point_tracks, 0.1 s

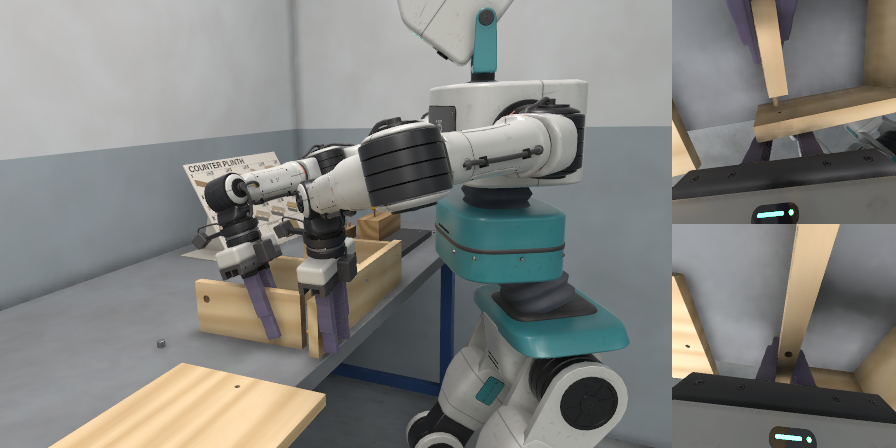R -106 188 990, 34 94 6, 42 -21 88, 18. L 2 198 952, 10 93 36, 41 -37 83, 36. Base. Camera 420, -3 -98 -21
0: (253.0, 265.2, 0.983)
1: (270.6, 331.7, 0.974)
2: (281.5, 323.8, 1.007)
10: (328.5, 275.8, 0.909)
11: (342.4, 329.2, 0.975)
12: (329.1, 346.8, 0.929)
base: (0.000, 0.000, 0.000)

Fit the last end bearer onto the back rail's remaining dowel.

0: (253.6, 265.6, 0.981)
1: (274.4, 330.1, 0.980)
2: (280.1, 325.7, 0.998)
10: (327.8, 275.6, 0.910)
11: (341.6, 328.9, 0.977)
12: (328.3, 346.4, 0.930)
